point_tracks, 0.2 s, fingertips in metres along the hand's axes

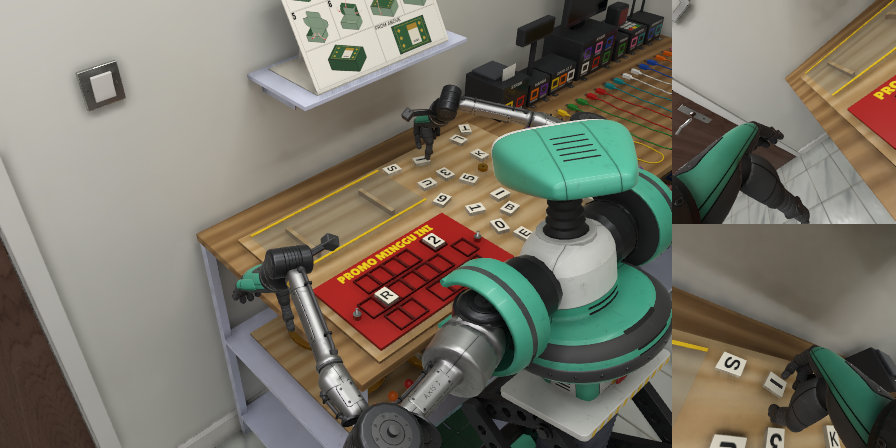R 239 -203 1842, 4 79 61, -29 -57 76, 26, tips 15 18 124, 15 75 125, 6 44 75, -10 40 66, -22 39 60. L -122 162 1289, 5 79 61, 64 45 -63, 96, tips 15 12 123, 21 -106 124, 4 -106 125, -13 -107 122, -28 -104 102. Base. Camera 1898, -5 -79 -62
0: (424.2, 109.7, 1.769)
1: (425.7, 153.1, 1.825)
2: (419.1, 144.9, 1.860)
3 thumb: (0.015, 0.018, 0.124)
4 index: (0.015, 0.075, 0.125)
5 middle: (0.006, 0.044, 0.075)
6 ring: (-0.010, 0.040, 0.066)
7 little: (-0.022, 0.039, 0.060)
10: (264.2, 260.2, 1.216)
11: (289.1, 324.1, 1.253)
12: (254.1, 292.1, 1.326)
13 thumb: (0.015, 0.012, 0.123)
14 index: (0.021, -0.106, 0.124)
15 middle: (0.004, -0.106, 0.125)
16 ring: (-0.013, -0.107, 0.122)
17 little: (-0.028, -0.104, 0.102)
base: (0.000, 0.000, 0.000)

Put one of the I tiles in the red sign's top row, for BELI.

0: (423.0, 109.9, 1.796)
1: (424.4, 152.6, 1.852)
2: (418.3, 144.3, 1.887)
3 thumb: (0.015, 0.019, 0.125)
6 ring: (-0.010, 0.040, 0.067)
7 little: (-0.021, 0.039, 0.060)
10: (264.3, 260.2, 1.216)
11: (289.2, 324.0, 1.253)
12: (254.2, 292.1, 1.325)
